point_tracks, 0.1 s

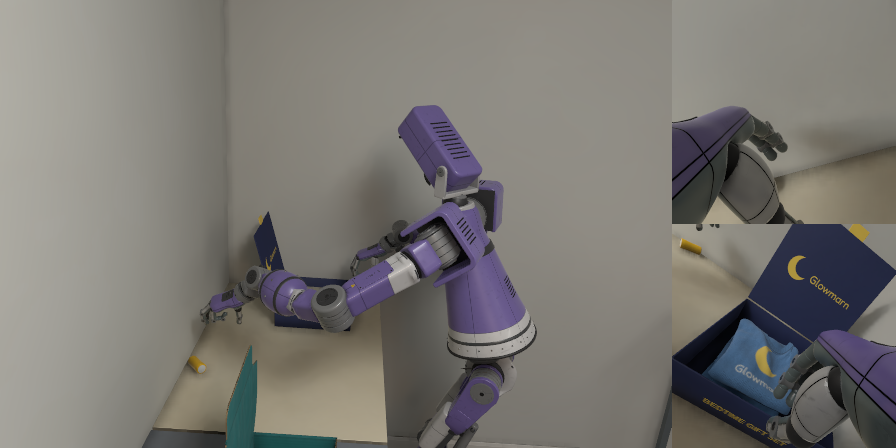R 97 195 2111, -17 93 32, -98 -19 3, 19, tips 15 30 124, 21 64 125, 4 64 125, -13 64 122. L -347 294 1792, -14 78 61, 99 8 12, 82, tips 15 1 124, 23 -96 126, 6 -95 126, -10 -40 66. Base. Camera 1008, 4 -95 -32
0: (368.0, 246.4, 2.072)
1: (367.0, 277.9, 2.110)
2: (356.5, 275.9, 2.111)
3: (0.015, 0.030, 0.124)
4: (0.021, 0.064, 0.125)
5: (0.004, 0.064, 0.125)
6: (-0.013, 0.064, 0.122)
10: (222.8, 291.0, 1.718)
11: (238.7, 319.6, 1.798)
12: (205.1, 317.7, 1.785)
13: (0.015, 0.001, 0.124)
14: (0.023, -0.096, 0.126)
15: (0.006, -0.095, 0.126)
16: (-0.010, -0.040, 0.066)
base: (0.000, 0.000, 0.000)

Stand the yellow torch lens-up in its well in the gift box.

0: (367.9, 246.4, 2.072)
1: (367.0, 277.9, 2.110)
2: (356.5, 275.9, 2.111)
4: (0.021, 0.063, 0.125)
6: (-0.012, 0.064, 0.122)
10: (222.5, 295.0, 1.703)
11: (236.5, 321.3, 1.790)
12: (205.1, 321.0, 1.771)
13: (0.015, -0.003, 0.124)
14: (0.023, -0.092, 0.126)
15: (0.006, -0.090, 0.126)
16: (-0.010, -0.040, 0.067)
